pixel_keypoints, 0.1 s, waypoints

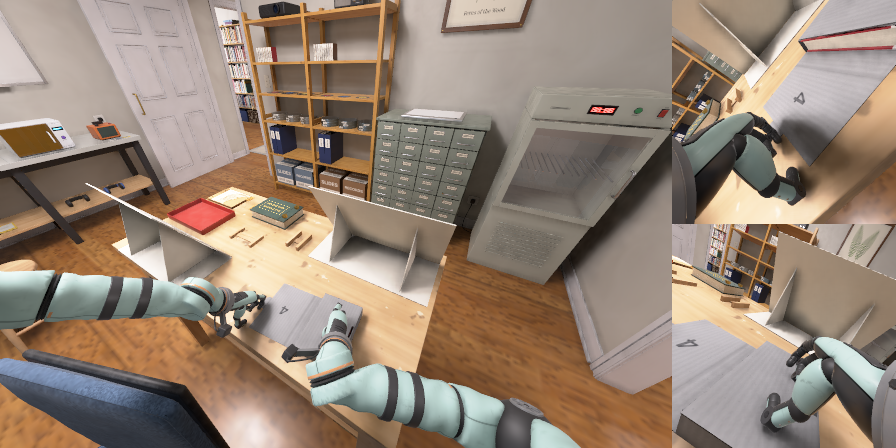R -18 257 560, -23 50 83, 41 -72 55, 28, tips 13 11 91, 13 67 91, 5 37 63. L -234 260 630, 0 83 56, -53 48 -70, 24, tips 13 -14 90, 13 -65 91, 5 -37 61. Base. Camera 574, -2 -81 -59

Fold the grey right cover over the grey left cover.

R505643507490664511496641503t494501500i501498500m500500499 L408597497411650492425628502t500501500i500500500m500500501 B500500500
